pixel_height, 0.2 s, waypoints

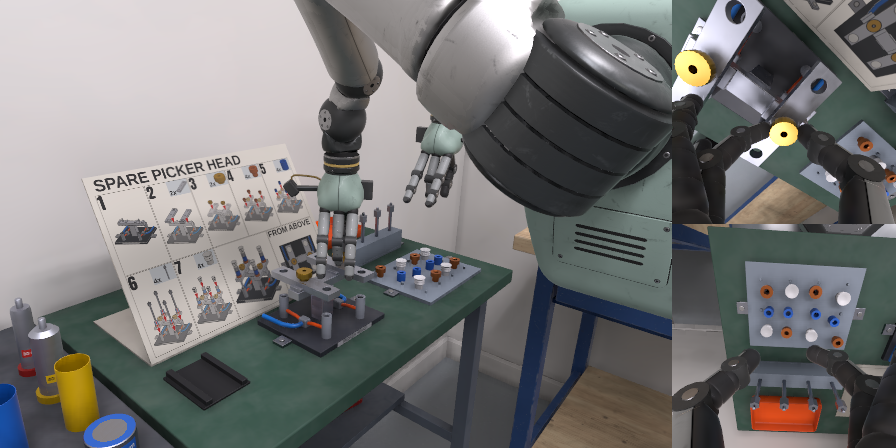R 216 287 1019, 0 100 1, -55 0 -83, 42, tips 0 -32 145, 23 102 130, 0 29 146, -23 102 130. L 12 345 833, 0 100 0, 10 0 99, 22, tips 0 21 145, 23 -78 145, 0 -19 146, -23 -78 145. Base. Camera 463, 1 33 94, 100 -2 0

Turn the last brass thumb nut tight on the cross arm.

R438192176500500500501t500500500i500502499m500500500r500502499 L338251119500458500501t500501500i500499500m500500500r500500500 B500500500
